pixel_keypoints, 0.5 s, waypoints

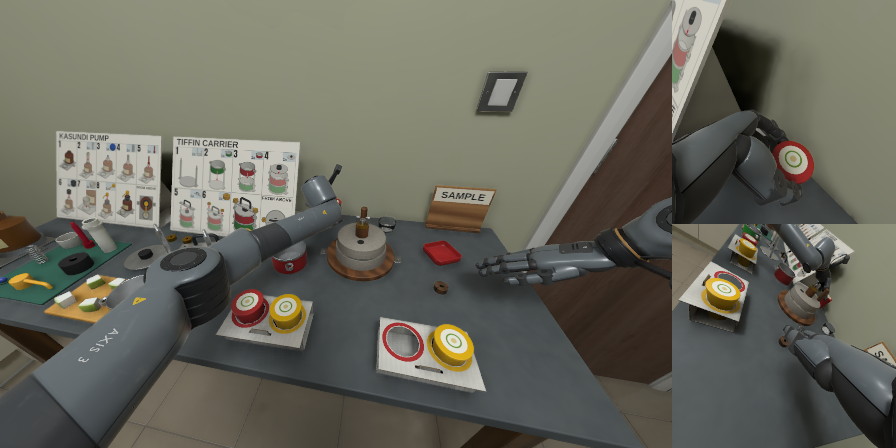R 402 144 451, 5 85 52, -78 -29 55, 28, tips 58 103 74, 33 143 96, 6 153 101, -22 141 101. L -21 -69 802, 51 29 81, 77 26 -58, 35, tips 15 -10 123, 27 -79 125, 6 -44 69, -13 -40 60. Base. Camera 463, 0 -83 -56

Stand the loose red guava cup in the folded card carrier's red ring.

R726534500715615496681596503t500500500i500500500m500500500r500503496 L467417404495446414487442408t503487500i499512498m500500496r500499497 B500500500
